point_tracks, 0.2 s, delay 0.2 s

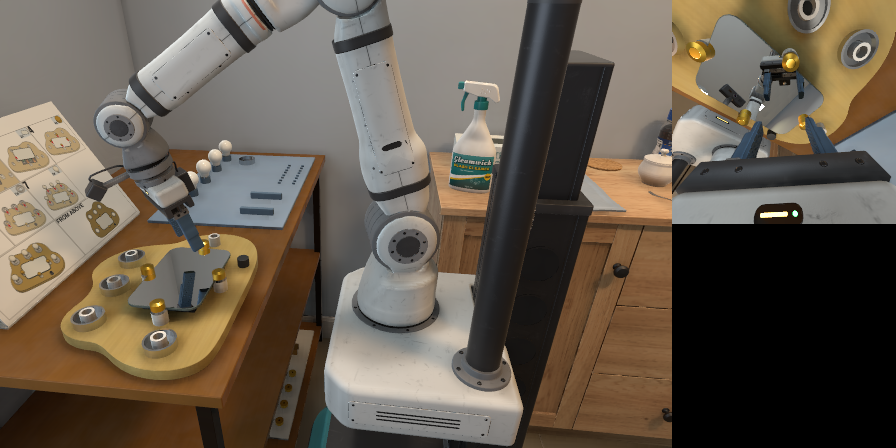R -259 20 790, 22 78 58, -62 -34 70, 60. Base. Camera 1261, 0 -89 -46
0: (155.8, 176.9, 0.721)
1: (196.1, 243.3, 0.762)
2: (178.2, 226.7, 0.819)
base: (0.000, 0.000, 0.000)

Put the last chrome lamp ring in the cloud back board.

0: (181.2, 152.3, 0.828)
1: (214.5, 211.4, 0.874)
2: (192.7, 199.7, 0.924)
